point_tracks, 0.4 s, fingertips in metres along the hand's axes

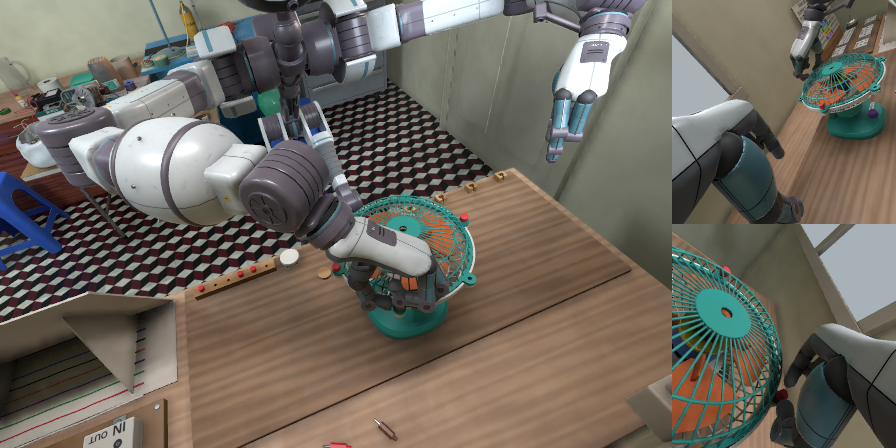R 96 126 490, 17 85 50, 97 -6 -24, 9, tips 24 37 133, 26 79 135, 8 55 87. L 391 -147 600, 6 78 63, 43 -58 69, 38, tips 22 -18 153, 22 -98 155, 9 -54 92. Base. Camera 1454, -13 -67 -73
0: (393.3, 241.9, 0.430)
1: (390.3, 308.8, 0.494)
2: (410.6, 308.9, 0.487)
3 thumb: (0.024, 0.037, 0.133)
4 index: (0.026, 0.079, 0.135)
5 middle: (0.008, 0.055, 0.087)
10: (579.4, 70.3, 0.525)
11: (552.4, 134.8, 0.620)
12: (553.0, 148.3, 0.580)
13 thumb: (0.022, -0.018, 0.153)
14 index: (0.022, -0.098, 0.155)
15 middle: (0.009, -0.054, 0.092)
base: (0.000, 0.000, 0.000)

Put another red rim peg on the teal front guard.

0: (393.1, 227.3, 0.409)
1: (390.7, 299.2, 0.472)
2: (410.4, 299.2, 0.466)
3 thumb: (0.024, 0.038, 0.133)
5 middle: (0.008, 0.054, 0.092)
10: (579.3, 70.4, 0.525)
11: (552.4, 134.9, 0.620)
12: (553.0, 148.4, 0.580)
15 middle: (0.009, -0.054, 0.093)
